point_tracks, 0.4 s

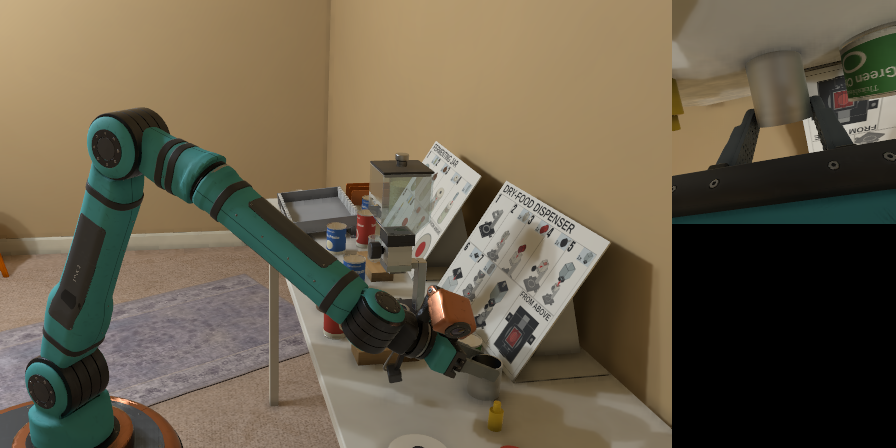R 255 244 1168, 87 38 32, -20 -31 93, 54. Camera 644, 3 -95 -31
0: (425.0, 340.8, 1.130)
1: (491.1, 374.7, 1.134)
2: (473.8, 353.1, 1.203)

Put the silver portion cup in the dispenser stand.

0: (424.1, 328.2, 1.130)
1: (488.2, 363.2, 1.136)
2: (474.1, 344.9, 1.196)
